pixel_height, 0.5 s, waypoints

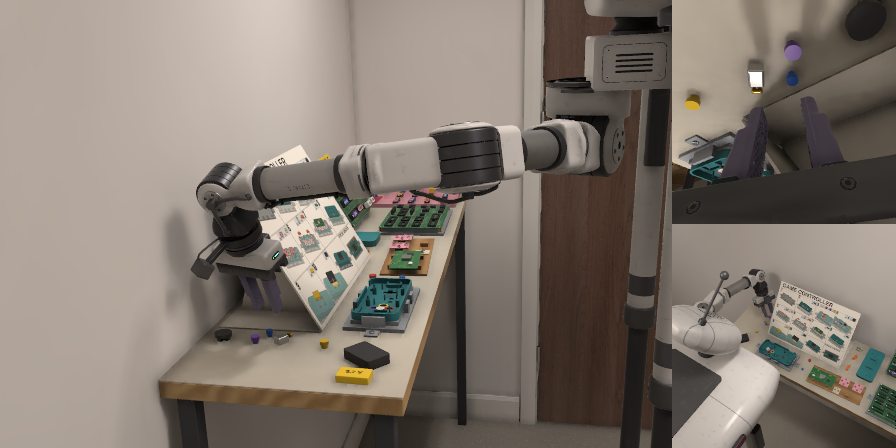R -138 414 1101, 19 94 30, -85 0 53, 29. Base. Camera 483, -1 25 97, 100 6 0

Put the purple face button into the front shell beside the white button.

R254303065499500501500 B500500500
